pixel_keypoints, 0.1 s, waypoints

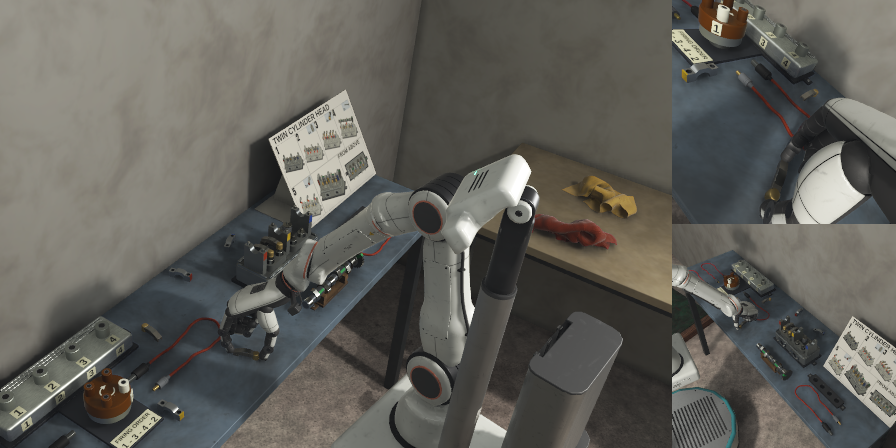R -207 294 1753, -10 87 47, -98 -17 11, 36, tips 21 27 177, 21 108 178, 9 62 104, -14 57 93, -30 56 84. Base. Camera 2146, 9 -80 -59

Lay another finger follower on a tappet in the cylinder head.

R414623501420689501403684500t500509498i501491499m500499496r500500496l501500496 B500500500
